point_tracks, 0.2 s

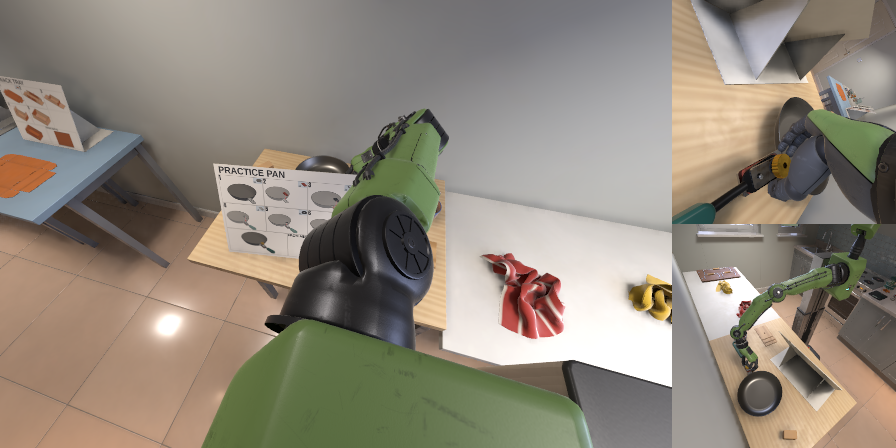R 95 -191 892, -4 22 97, -95 30 -11, 44, tips 15 17 125, 23 76 126, 7 76 125, -10 41 66. Base. Head -74 56. Camera 701, 0 -56 -83
0: (363.9, 159.9, 0.775)
1: (366.4, 172.7, 0.895)
2: (351.4, 177.1, 0.888)
3: (0.015, 0.017, 0.125)
4: (0.023, 0.076, 0.126)
5: (0.007, 0.076, 0.125)
6: (-0.010, 0.041, 0.066)
base: (0.000, 0.000, 0.000)
head: (-1.300, 0.970)

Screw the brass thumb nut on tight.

0: (363.6, 159.9, 0.775)
1: (366.2, 172.7, 0.896)
2: (351.1, 177.1, 0.889)
5: (0.007, 0.077, 0.126)
